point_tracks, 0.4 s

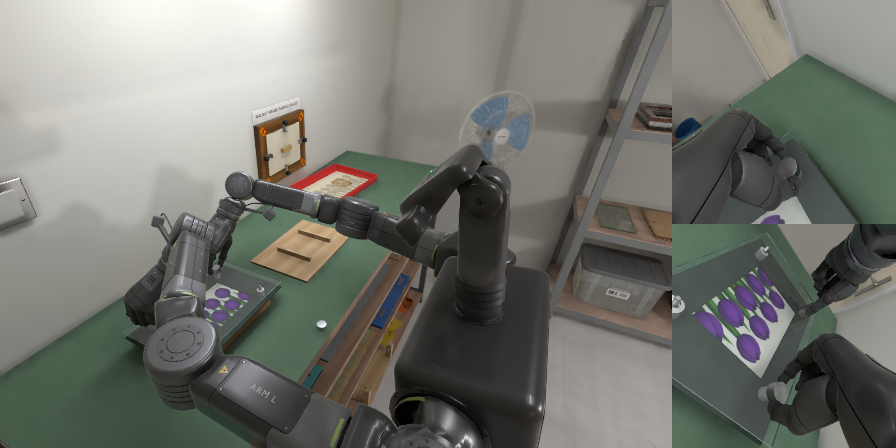R -314 112 948, -23 79 57, -41 45 -79, 10, tips 15 29 124, 15 64 126, 6 44 73, -10 40 65, -21 39 59. L -406 200 794, -20 76 61, 63 -38 68, 10, tips 16 -29 124, 15 -64 126, 6 -44 73, -10 -40 65, -21 -39 59. Base. Camera 652, 1 -87 -50
0: (216.5, 230.2, 0.880)
1: (218.2, 262.9, 0.960)
2: (210.5, 269.2, 0.936)
3: (0.015, 0.029, 0.124)
4: (0.015, 0.064, 0.126)
5: (0.006, 0.044, 0.073)
6: (-0.010, 0.040, 0.065)
7: (-0.021, 0.039, 0.059)
10: (141.6, 277.9, 0.721)
11: (155.4, 311.2, 0.805)
12: (142.0, 318.8, 0.784)
13: (0.016, -0.029, 0.124)
14: (0.015, -0.064, 0.126)
15: (0.006, -0.044, 0.073)
16: (-0.010, -0.040, 0.065)
17: (-0.021, -0.039, 0.059)
base: (0.000, 0.000, 0.000)

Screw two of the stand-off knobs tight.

0: (209.9, 231.8, 0.870)
1: (218.1, 264.7, 0.952)
2: (210.4, 267.2, 0.943)
3: (0.017, 0.045, 0.119)
4: (0.018, 0.047, 0.120)
5: (0.007, 0.044, 0.069)
6: (-0.010, 0.040, 0.061)
7: (-0.020, 0.039, 0.056)
10: (133.5, 276.9, 0.718)
11: (153.8, 313.3, 0.797)
12: (143.7, 315.3, 0.791)
13: (0.016, -0.045, 0.120)
14: (0.018, -0.048, 0.120)
15: (0.006, -0.044, 0.069)
16: (-0.010, -0.040, 0.061)
17: (-0.020, -0.040, 0.055)
